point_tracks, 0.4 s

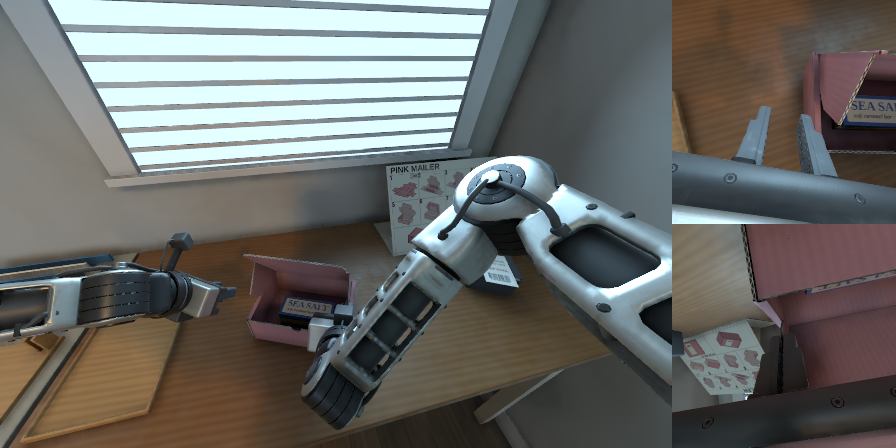R 24 182 479, 13 -8 99, -99 -8 13, 2. L -243 141 482, 16 24 96, 95 24 -21, 28. Base. Camera 546, 0 -80 -59
0: (340.0, 342.2, 0.360)
1: (351.3, 308.6, 0.477)
2: (341.0, 307.3, 0.480)
10: (175.4, 292.0, 0.367)
11: (231.7, 292.1, 0.477)
12: (213.0, 285.3, 0.487)
base: (0.000, 0.000, 0.000)

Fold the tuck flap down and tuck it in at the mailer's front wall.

0: (339.8, 342.4, 0.361)
1: (351.1, 308.5, 0.478)
2: (341.6, 307.3, 0.480)
10: (159.4, 232.3, 0.346)
11: (219.0, 267.0, 0.436)
12: (206.9, 249.7, 0.462)
